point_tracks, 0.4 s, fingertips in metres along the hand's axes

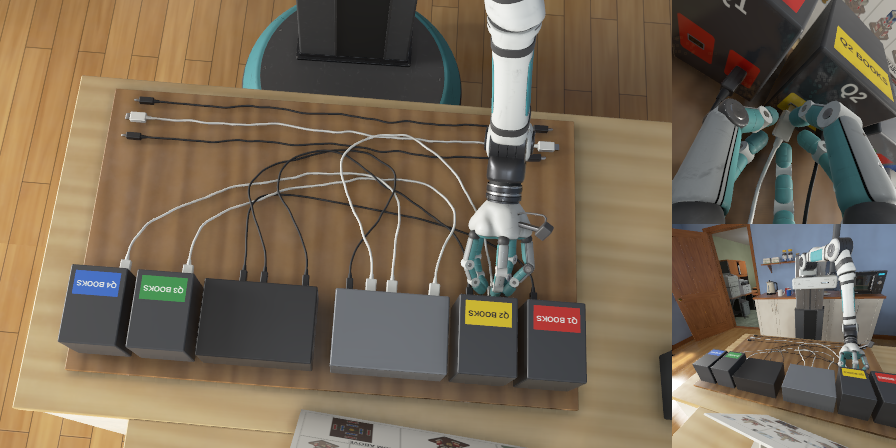R 272 106 1400, -7 98 20, -94 -13 33, 31, tips 0 -23 147, 21 -7 146, 13 18 147, -14 19 147, -25 -8 148. Base. Camera 1412, 0 -31 -95
0: (500.3, 216.6, 1.376)
1: (507.5, 287.0, 1.392)
2: (478.3, 282.4, 1.408)
3 thumb: (0.000, -0.023, 0.147)
4 index: (0.021, -0.007, 0.146)
5 middle: (0.013, 0.018, 0.147)
6 ring: (-0.014, 0.019, 0.147)
7 little: (-0.025, -0.008, 0.148)
base: (0.000, 0.000, 0.000)

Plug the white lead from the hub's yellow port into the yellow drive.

0: (500.1, 216.5, 1.376)
1: (502.7, 286.1, 1.395)
2: (482.6, 283.0, 1.406)
3 thumb: (0.000, -0.015, 0.147)
4 index: (0.015, -0.005, 0.146)
5 middle: (0.009, 0.012, 0.147)
6 ring: (-0.008, 0.012, 0.147)
7 little: (-0.014, -0.004, 0.146)
